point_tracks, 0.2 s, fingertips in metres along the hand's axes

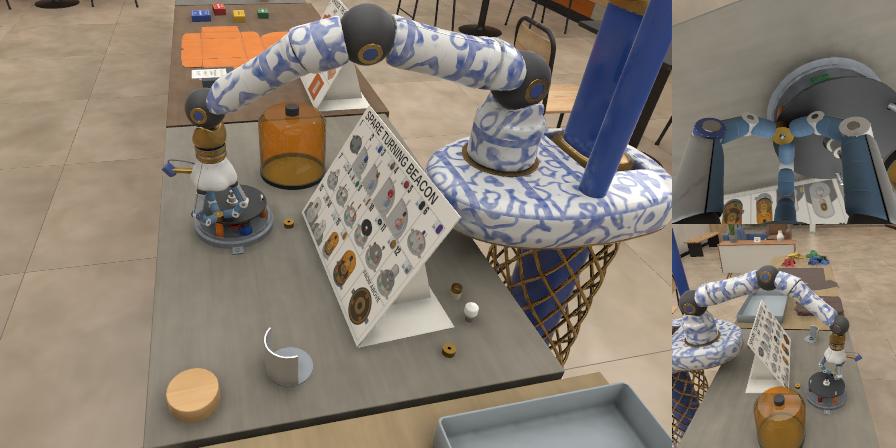R -250 -13 1098, -3 80 60, 53 -49 69, 18, tips 0 -18 132, 16 6 132, -12 10 132. Base. Camera 722, 4 -80 -60
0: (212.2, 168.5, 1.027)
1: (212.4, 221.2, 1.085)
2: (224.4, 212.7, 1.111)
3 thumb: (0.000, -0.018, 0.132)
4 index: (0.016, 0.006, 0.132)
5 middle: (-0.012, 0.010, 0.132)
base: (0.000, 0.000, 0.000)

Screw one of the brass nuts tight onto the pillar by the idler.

0: (212.1, 168.0, 1.027)
1: (214.4, 218.9, 1.091)
2: (222.2, 213.9, 1.106)
3 thumb: (0.000, -0.007, 0.125)
4 index: (-0.002, 0.003, 0.120)
5 middle: (0.001, -0.004, 0.119)
